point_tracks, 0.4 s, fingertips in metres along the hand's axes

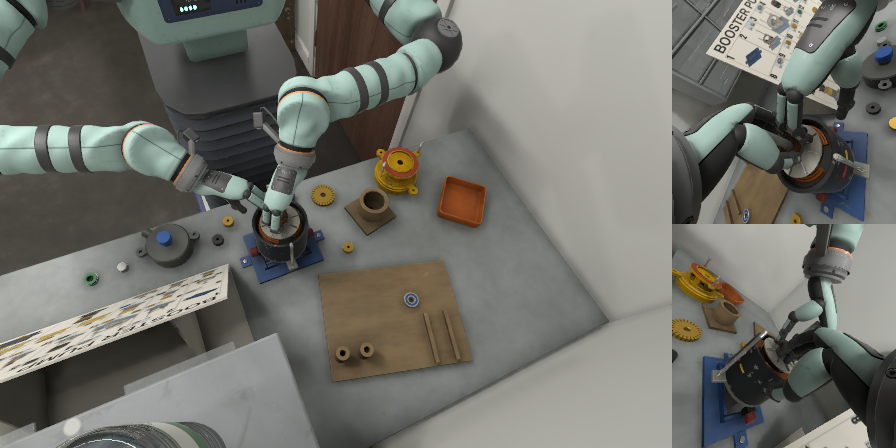R -151 -25 695, 30 53 79, 90 11 -42, 40, tips 13 13 104, 20 65 105, 5 65 105. L -101 -15 680, -8 45 89, 28 -85 45, 22, tips 13 -23 104, 21 -57 105, 5 -57 104. Base. Camera 760, 8 -45 -89
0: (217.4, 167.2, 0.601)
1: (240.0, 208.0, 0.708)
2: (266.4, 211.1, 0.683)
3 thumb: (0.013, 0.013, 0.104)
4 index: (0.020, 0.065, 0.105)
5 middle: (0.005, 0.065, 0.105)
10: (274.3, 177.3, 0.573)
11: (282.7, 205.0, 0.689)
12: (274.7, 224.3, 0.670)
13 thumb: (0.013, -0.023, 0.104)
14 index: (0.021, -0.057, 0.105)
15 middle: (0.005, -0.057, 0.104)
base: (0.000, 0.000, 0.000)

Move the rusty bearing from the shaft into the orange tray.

0: (217.9, 167.7, 0.601)
1: (240.1, 208.3, 0.709)
2: (266.8, 211.5, 0.684)
4 index: (0.020, 0.066, 0.105)
5 middle: (0.005, 0.066, 0.105)
10: (273.5, 175.1, 0.567)
11: (280.8, 206.8, 0.680)
12: (275.5, 219.4, 0.667)
13 thumb: (0.016, -0.053, 0.091)
14 index: (0.017, -0.041, 0.100)
15 middle: (0.005, -0.043, 0.098)
